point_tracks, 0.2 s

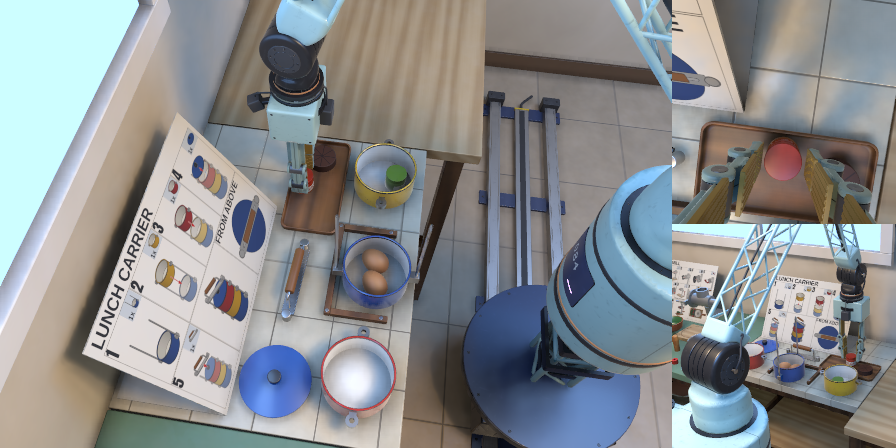R -67 -106 1151, -1 51 86, 15 -85 50, 51. Camera 1836, 1 -51 -86
0: (299.0, 132.3, 1.048)
1: (298.3, 184.8, 1.134)
2: (304.7, 156.6, 1.169)

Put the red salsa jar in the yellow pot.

0: (299.6, 132.4, 1.048)
1: (299.5, 181.8, 1.137)
2: (304.5, 159.6, 1.165)
